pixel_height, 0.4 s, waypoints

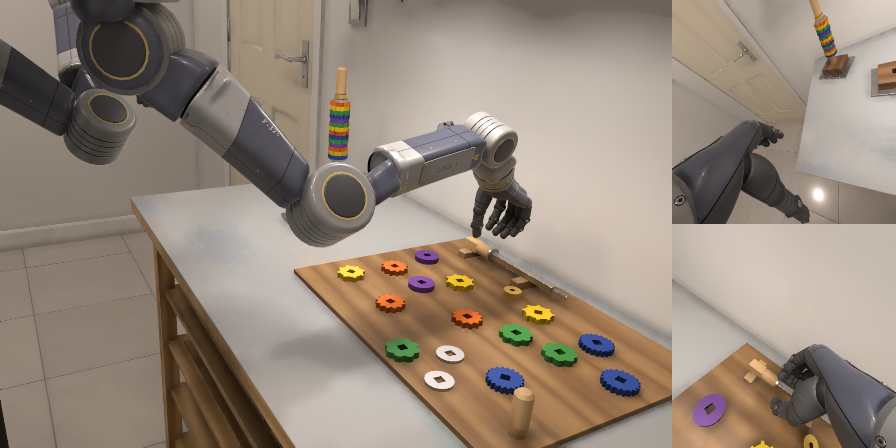R 292 406 1038, -13 97 21, 78 -3 62, 27, tips 15 26 124, 21 68 125, 4 68 125, -12 69 122, -28 71 109. L -411 261 1269, 0 100 0, -41 0 -91, 96, tips 15 12 123, 21 -106 124, 4 -106 125, -13 -107 122, -28 -104 102. Base. Camera 501, 2 37 93, 100 -5 0

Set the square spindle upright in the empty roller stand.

R510241074504509501502t500499500i500501500m500500500r500500500l500500500 L130105240500500500500 B500500500
